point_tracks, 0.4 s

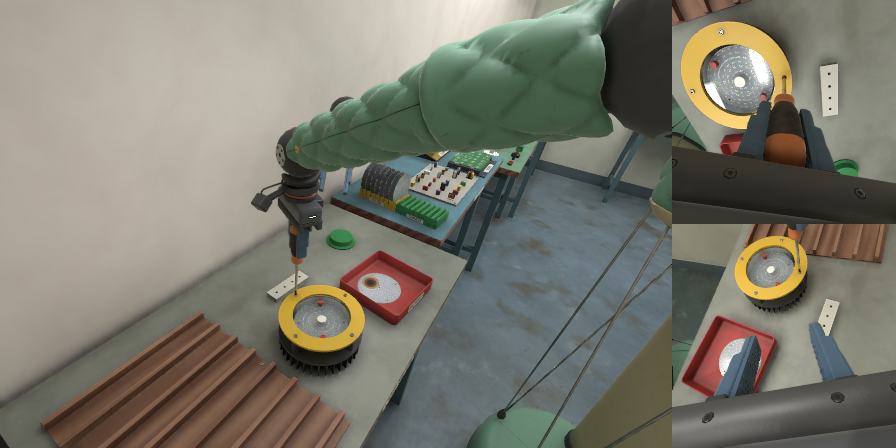R -6 -91 881, -16 96 -22, -99 -15 6, 50. L -79 48 728, -9 84 53, -48 -51 72, 27. Base. Camera 658, 9 -84 -53
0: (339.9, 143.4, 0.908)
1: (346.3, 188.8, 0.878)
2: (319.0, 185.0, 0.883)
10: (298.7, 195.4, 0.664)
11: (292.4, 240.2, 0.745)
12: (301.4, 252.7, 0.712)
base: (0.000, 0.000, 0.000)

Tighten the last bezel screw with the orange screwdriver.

0: (340.1, 143.3, 0.907)
1: (346.5, 188.7, 0.878)
2: (319.2, 184.8, 0.882)
10: (298.9, 196.7, 0.666)
11: (299.0, 244.9, 0.738)
12: (294.8, 250.1, 0.721)
